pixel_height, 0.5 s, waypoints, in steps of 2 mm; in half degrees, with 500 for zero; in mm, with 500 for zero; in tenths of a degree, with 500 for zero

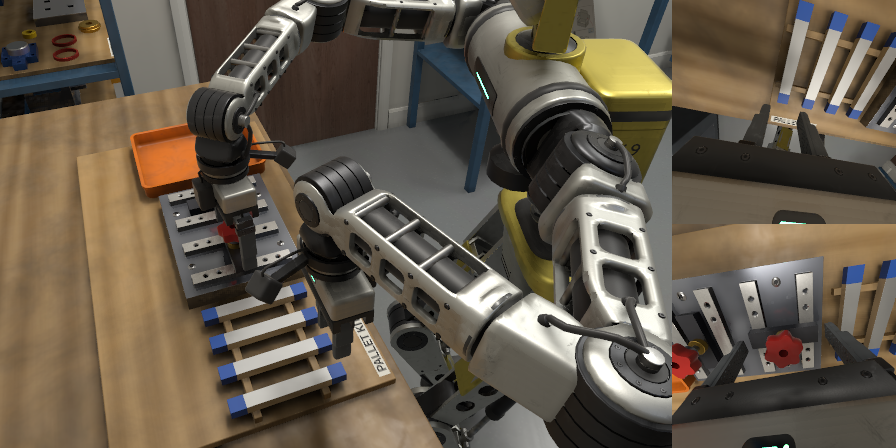R -149 595 639, 0 100 0, 46 0 -89, 108. L -1 556 431, 0 100 0, -37 0 93, 38. Base. Camera 1520, 0 67 75, 100 0 0

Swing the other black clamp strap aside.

R235242456500510500500 L333332482 B500500500
